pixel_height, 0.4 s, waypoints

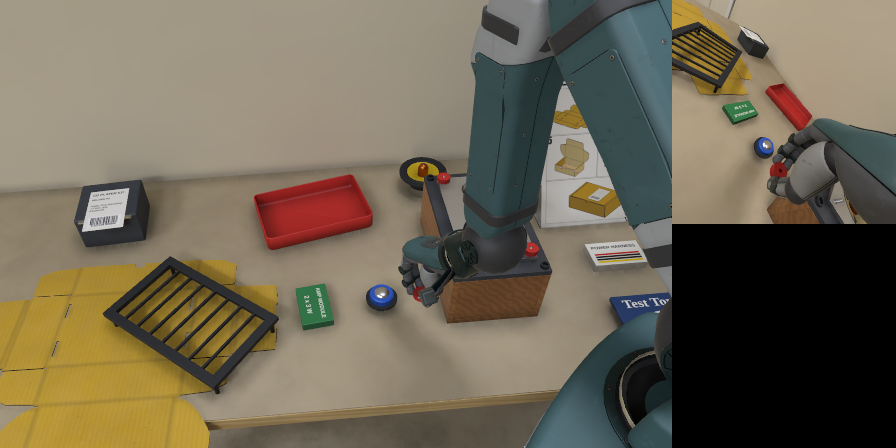R 110 719 591, 1 100 0, -45 0 89, 16, tips 15 30 124, 24 61 125, 7 62 125. Base. Camera 839, -2 69 72, 100 3 0

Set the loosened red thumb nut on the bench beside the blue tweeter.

R415326032500500500485t501508498i499496499m500497499 B500500500
